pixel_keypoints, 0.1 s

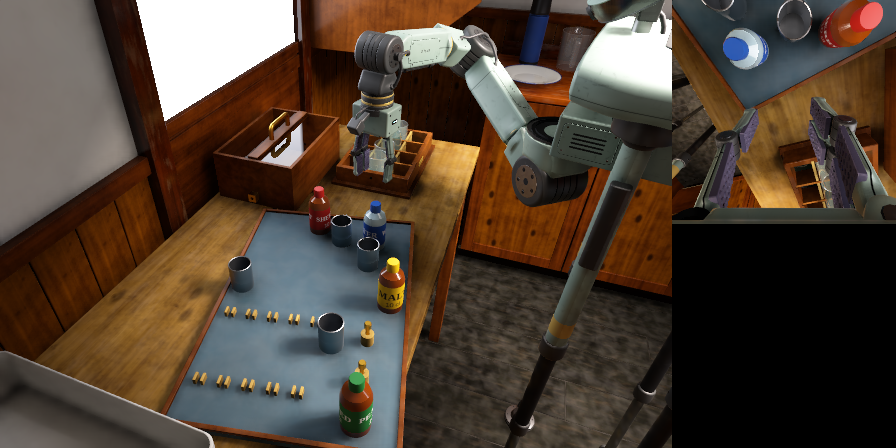R 82 -117 1020, 1 80 60, -79 -36 50, 54. Base. Camera 665, -1 -80 -59

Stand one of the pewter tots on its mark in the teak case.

R538355452550446453522426458 B500500500
